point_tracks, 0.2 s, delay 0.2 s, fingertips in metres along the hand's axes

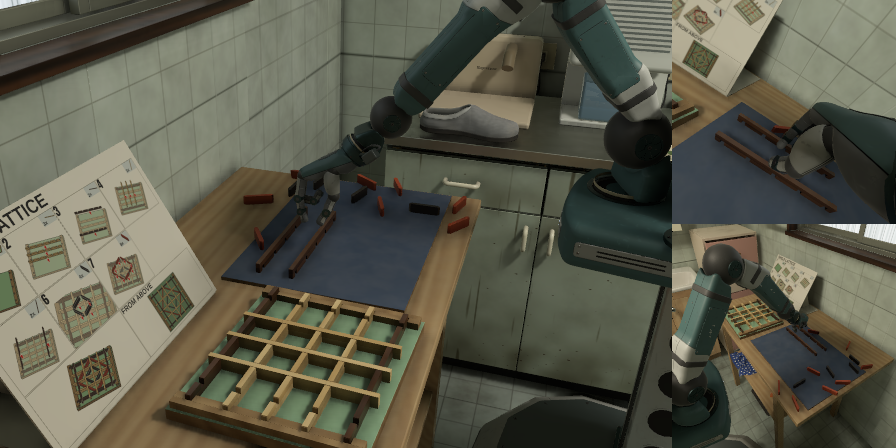R -44 -13 1303, -15 96 25, -95 -20 22, 6, tips 15 31 124, 16 62 126, 6 44 74. Base. Camera 662, 1 -89 -45
0: (320.7, 153.3, 1.273)
1: (318.3, 217.3, 1.300)
2: (305.1, 214.5, 1.306)
3 thumb: (0.015, 0.031, 0.124)
4 index: (0.016, 0.062, 0.126)
5 middle: (0.006, 0.044, 0.074)
base: (0.000, 0.000, 0.000)

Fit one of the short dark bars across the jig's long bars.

0: (321.0, 151.9, 1.280)
1: (318.3, 215.5, 1.307)
2: (305.5, 212.7, 1.313)
